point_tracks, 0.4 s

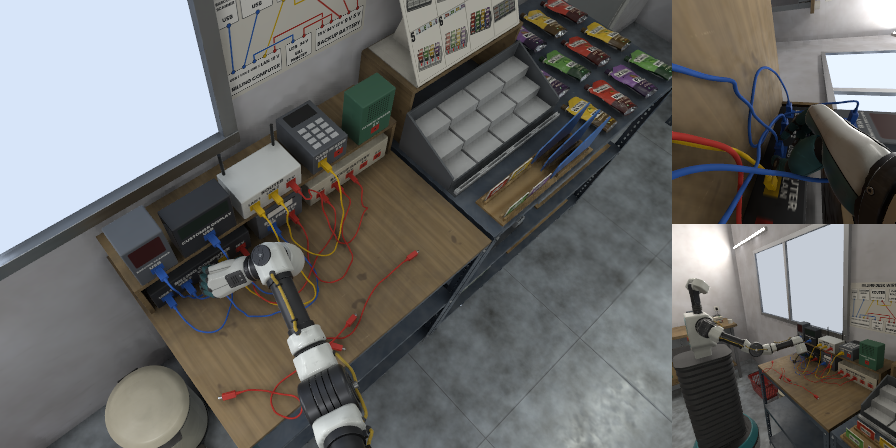R -297 128 1185, -60 -9 79, -71 53 -47, 17, tips 15 24 124, 15 70 125, 7 44 71, -10 41 65, -21 39 58. Base. Camera 1967, 5 -50 -86
0: (232.8, 286.3, 1.090)
1: (217.2, 272.1, 1.194)
2: (204.4, 281.1, 1.177)
3: (0.015, 0.024, 0.124)
4: (0.015, 0.070, 0.125)
5: (0.007, 0.044, 0.071)
6: (-0.010, 0.041, 0.065)
7: (-0.021, 0.039, 0.058)
base: (0.000, 0.000, 0.000)

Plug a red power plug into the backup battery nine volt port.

0: (240.3, 291.7, 1.043)
1: (223.3, 276.5, 1.147)
2: (210.4, 285.7, 1.130)
4: (0.015, 0.068, 0.125)
5: (0.006, 0.043, 0.074)
6: (-0.010, 0.040, 0.066)
7: (-0.021, 0.040, 0.059)
